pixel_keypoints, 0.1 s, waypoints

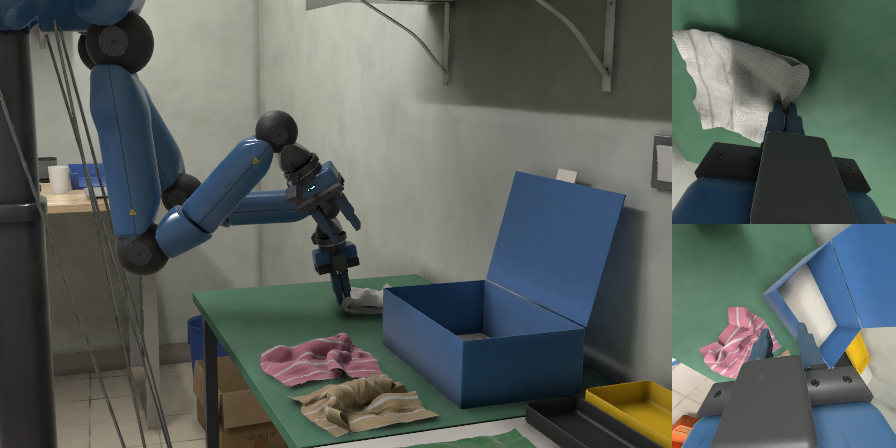R 15 8 1576, 54 77 33, 84 -48 -24, 38. L 18 169 1928, 20 96 22, -96 24 -18, 7. Base. Camera 1334, 0 -98 -18

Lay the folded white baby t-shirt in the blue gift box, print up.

R473429500 L500520499504596498518591499 B500501500
